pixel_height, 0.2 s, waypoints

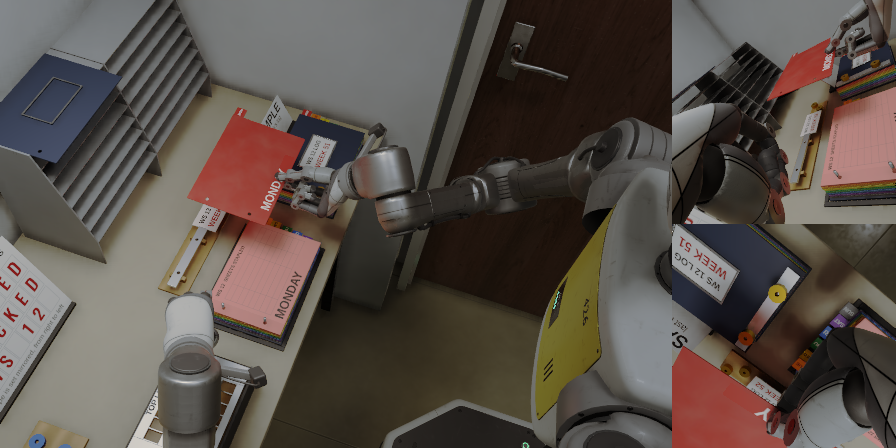R -24 968 765, -94 13 32, 14 99 -1, 0, tips 18 46 133, 18 56 136, 7 48 68, -11 46 61. L -135 968 459, -5 96 26, 20 27 -94, 0, tips 25 -68 94, 24 -59 110, 6 -43 69, -11 -41 63. Base. Camera 1128, 6 82 57, 100 -8 0

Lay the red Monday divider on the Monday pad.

R291229136501500499500t505540476i509458471m500500500r500500500 L201329161501499500500t499503510i499508465m500500501r500500500 B501500500
